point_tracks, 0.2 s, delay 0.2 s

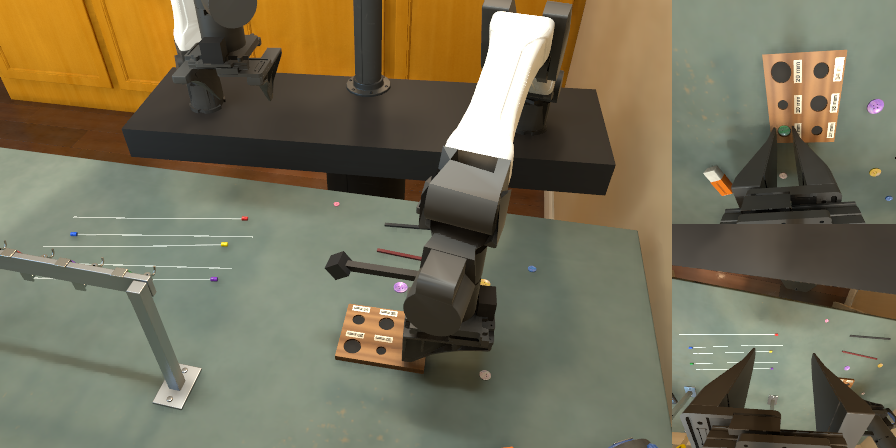R -136 -197 865, 6 78 63, 98 6 -17, 75. L 91 156 731, 3 76 65, 17 -65 74, 21. Camera 1436, -5 -74 -67
0: (230.1, 10.0, 0.790)
1: (213.8, 90.1, 0.873)
2: (274.6, 91.7, 0.857)
10: (412.5, 281.0, 0.652)
11: (408.3, 334.0, 0.746)
12: (405.7, 360.1, 0.715)

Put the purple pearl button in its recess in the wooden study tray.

0: (230.1, 9.9, 0.790)
1: (213.9, 90.1, 0.873)
2: (274.6, 91.7, 0.857)
10: (413.0, 270.6, 0.648)
11: (409.1, 322.1, 0.746)
12: (405.8, 354.3, 0.708)
